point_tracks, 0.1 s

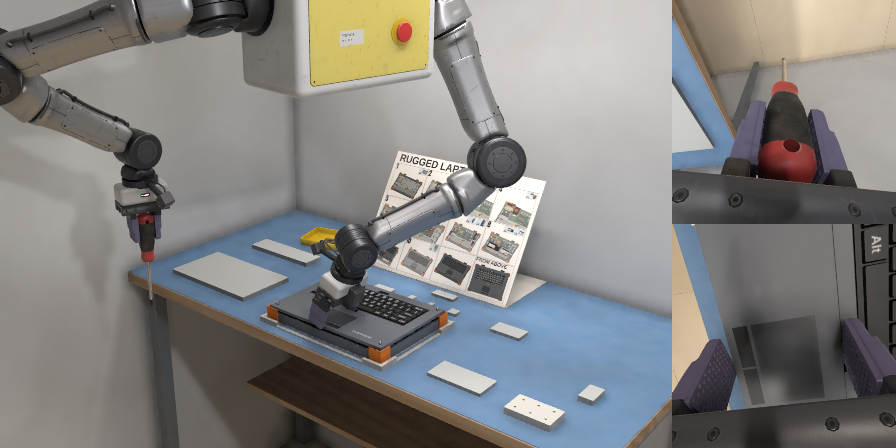R -6 183 1760, -26 79 55, 66 -27 70, 89. L -381 17 1666, 1 94 35, -88 17 -45, 31. Base. Camera 829, -1 -94 -34
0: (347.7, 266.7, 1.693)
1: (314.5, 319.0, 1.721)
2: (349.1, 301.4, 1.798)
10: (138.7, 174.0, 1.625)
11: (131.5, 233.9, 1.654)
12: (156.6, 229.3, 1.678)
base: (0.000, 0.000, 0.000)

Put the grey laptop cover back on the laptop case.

0: (347.5, 269.4, 1.694)
1: (316.1, 320.5, 1.727)
2: (347.7, 304.2, 1.796)
10: (138.5, 173.6, 1.624)
11: (133.6, 233.2, 1.656)
12: (154.3, 229.4, 1.675)
